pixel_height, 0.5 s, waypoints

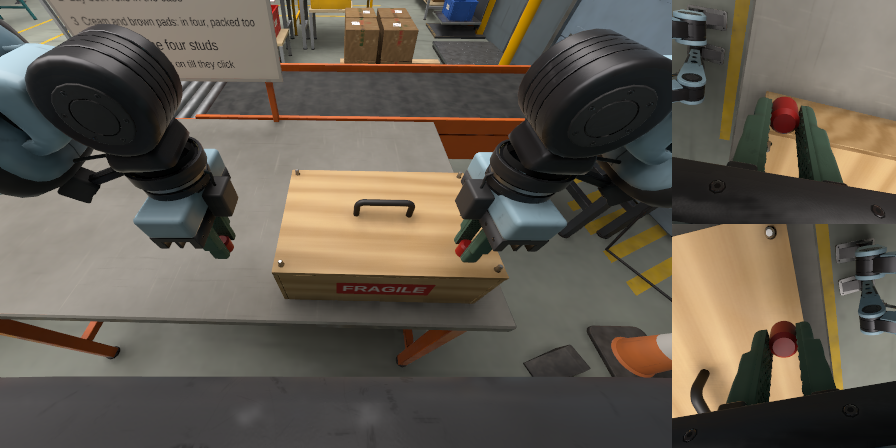R 190 295 183, 0 100 -3, -1 -3 -100, 21. L -163 293 188, 0 100 0, 0 0 100, 21. Base. Head 0 53. Camera 480, 0 80 60, 100 0 0

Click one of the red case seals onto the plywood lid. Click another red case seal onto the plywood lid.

R467245184500500500479 L222241187500500500480 B499469499
